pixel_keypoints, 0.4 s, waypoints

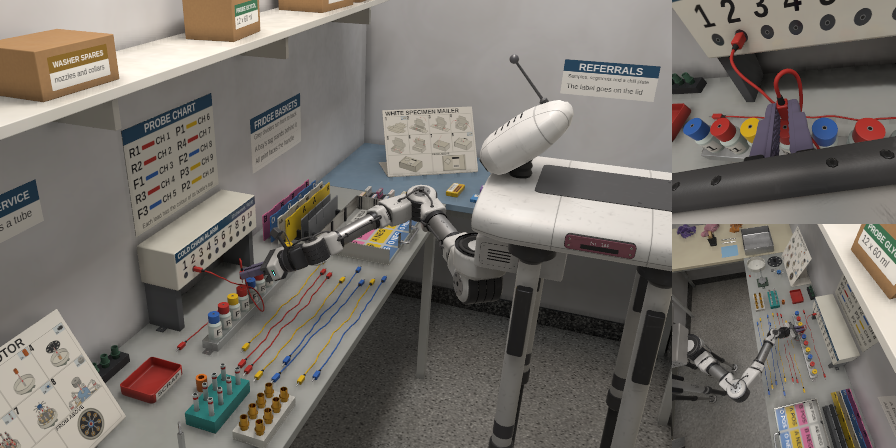R -257 140 1904, -91 29 31, 17 -42 89, 11. Base. Camera 1934, 0 -90 -43

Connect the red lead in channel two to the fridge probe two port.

R444558498408580501409574496 B500500500
